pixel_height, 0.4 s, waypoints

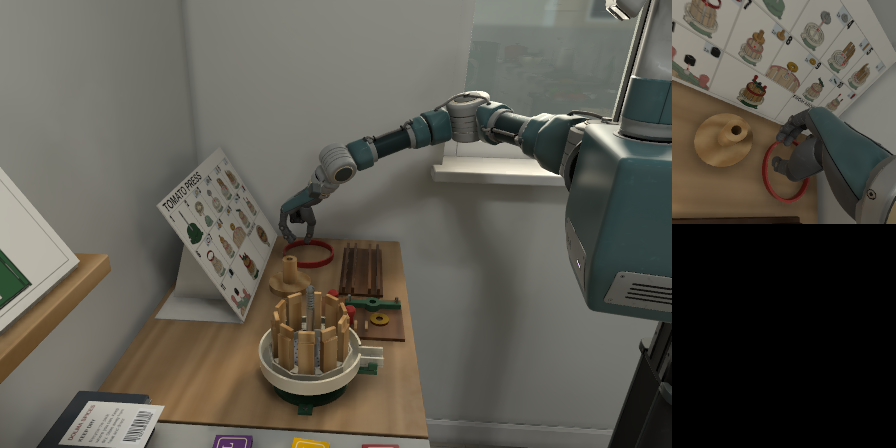R -79 514 1040, 7 100 4, -95 5 32, 24, tips 15 27 124, 24 66 125, 6 66 126, -10 40 66, -22 39 59. Base. Camera 609, 1 42 91, 100 -2 0

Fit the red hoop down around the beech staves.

R290235039493553501500t500499500i500500500m500500500r500500499l500500500 B500500500
